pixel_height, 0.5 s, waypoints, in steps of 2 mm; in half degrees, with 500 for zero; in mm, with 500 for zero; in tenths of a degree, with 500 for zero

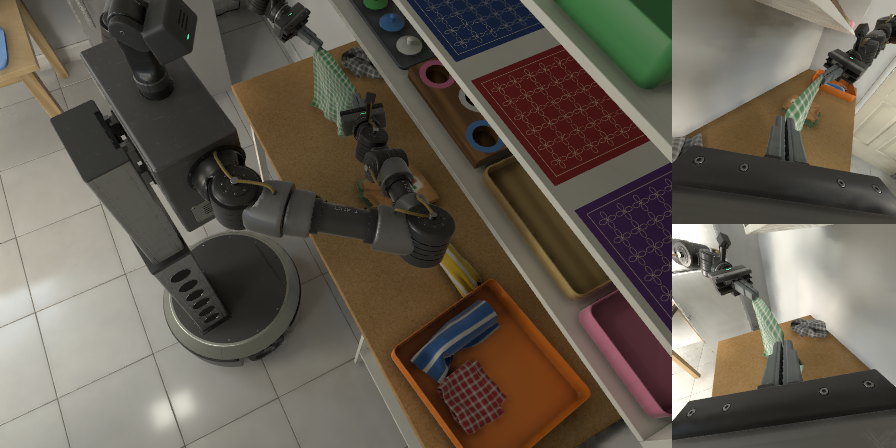R 82 1061 891, -14 32 94, 97 -13 18, 2. L -27 1064 1092, 78 28 -56, -59 0 -81, 2. Base. Camera 2175, 2 90 44, 100 -2 0

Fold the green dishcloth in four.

R356099556500500500498 L316043555500500500498 B500500500
